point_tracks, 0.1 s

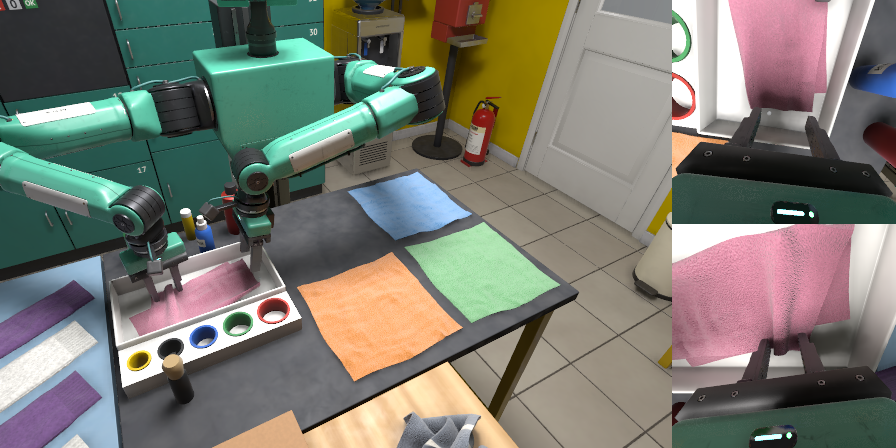R -357 139 871, -1 79 62, -80 37 -48, 38. L -188 71 901, -14 82 55, -46 -55 70, 60. Base. Camera 667, 1 -79 -61
0: (150.3, 246.3, 0.797)
1: (179.1, 283.1, 0.885)
2: (151.8, 295.4, 0.857)
10: (250.5, 209.2, 0.835)
11: (243.4, 244.6, 0.929)
12: (255.0, 266.8, 0.873)
base: (0.000, 0.000, 0.000)

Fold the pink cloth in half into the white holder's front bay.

0: (151.1, 247.0, 0.798)
1: (178.2, 284.2, 0.885)
2: (152.7, 295.4, 0.859)
